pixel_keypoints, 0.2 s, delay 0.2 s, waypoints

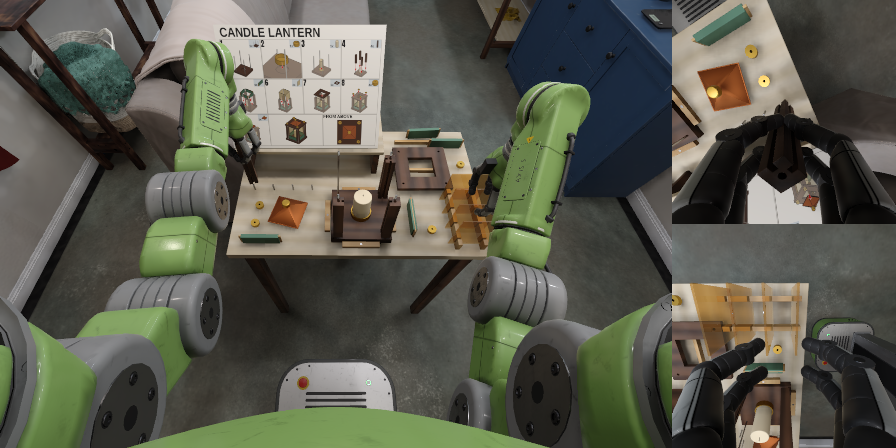R 345 -56 692, 0 50 86, 2 86 -50, 40, tips 19 -28 147, 18 28 147, -18 28 147, -18 -28 147. L -247 -188 798, 0 50 87, -89 -40 23, 0, tips 19 7 146, 18 -7 146, -18 -8 146, -18 7 145. Base. Camera 1556, 0 -50 -87

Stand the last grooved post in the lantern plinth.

R671412499643450497649477502i500500500m500500500r500500500 L432299364438365380446365387t499488494i500518491m500517492r500483491 B501500500
